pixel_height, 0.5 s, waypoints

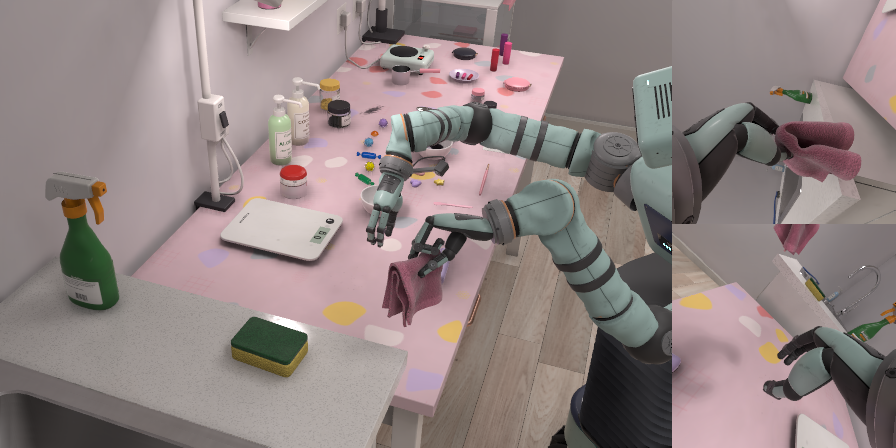R 96 819 1176, -8 98 -16, -46 -17 -87, 36, tips 13 15 104, 18 64 105, 3 64 105. L 126 666 876, -56 73 -39, 83 49 -28, 0, tips 6 -34 104, 13 -48 105, 5 -38 53. Camera 917, 0 56 83, 100 -1 0

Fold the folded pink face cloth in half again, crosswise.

R382235098500500500501t500500500i500500500m500500500 L440268189483502469501t510474488i505525487m500500500
